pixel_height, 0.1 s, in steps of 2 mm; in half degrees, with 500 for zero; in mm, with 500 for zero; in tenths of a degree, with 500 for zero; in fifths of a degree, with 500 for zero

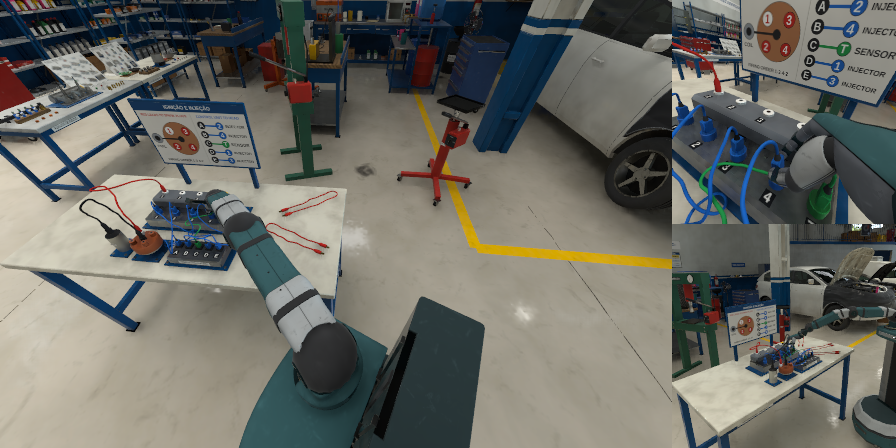R -565 722 780, -55 84 2, -6 -6 100, 5, tips 15 33 124, 17 61 125, 7 45 62. Base. Head -61 46. Camera 1626, 0 72 69, 100 0 0

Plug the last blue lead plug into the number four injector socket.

R209210450503504508495t502522493i503478492m500500500
